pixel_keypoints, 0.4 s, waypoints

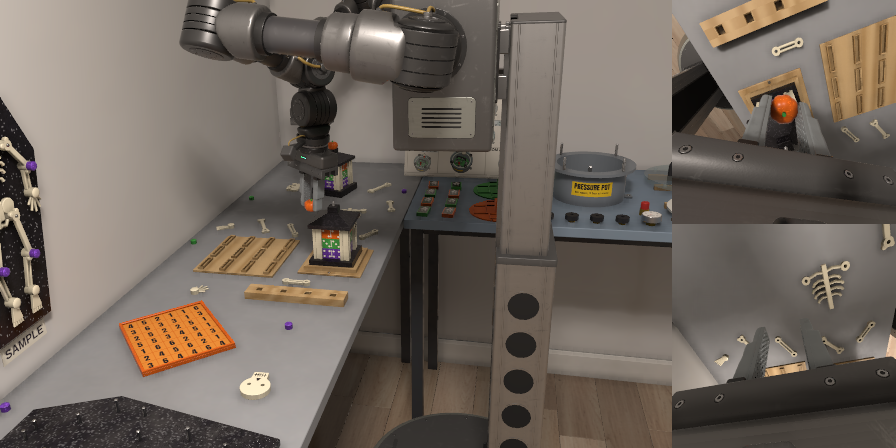R -61 -206 1799, 5 93 36, 96 5 -26, 36. L -53 -47 1408, -4 91 41, -68 -32 66, 29. Base. Camera 655, -5 -93 -37

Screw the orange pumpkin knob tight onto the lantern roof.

R475324500 L490379537489453531488458541 B500500500
